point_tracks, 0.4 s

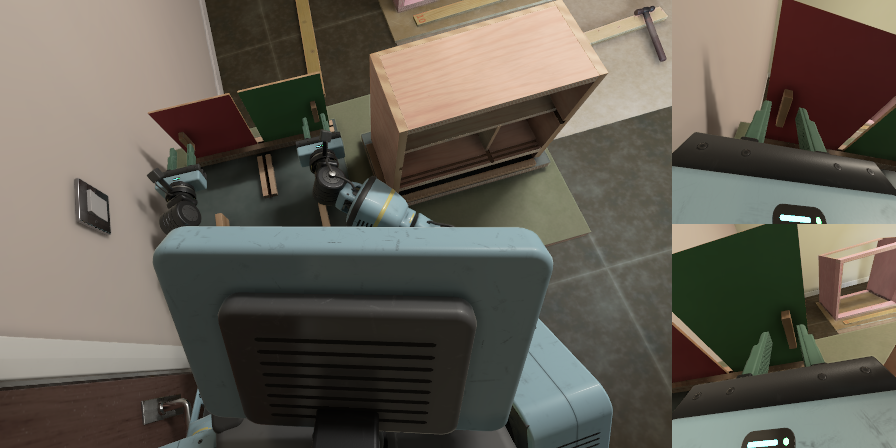R -56 -264 1000, -19 -85 50, 97 -23 -2, 36. L -399 -187 1005, -18 -85 49, 97 -22 -3, 36. Base. Camera 1024, -9 -32 -94
0: (321.3, 156.0, 0.939)
1: (302.8, 123.2, 1.000)
2: (324.1, 118.1, 0.999)
10: (180.2, 188.2, 0.946)
11: (191.4, 148.4, 1.005)
12: (170.7, 153.3, 1.006)
base: (0.000, 0.000, 0.000)

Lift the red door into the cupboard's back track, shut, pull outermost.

0: (322.7, 145.9, 0.968)
1: (304.6, 114.4, 1.028)
2: (325.3, 109.4, 1.027)
10: (184.6, 178.0, 0.975)
11: (194.9, 140.0, 1.034)
12: (174.7, 144.9, 1.035)
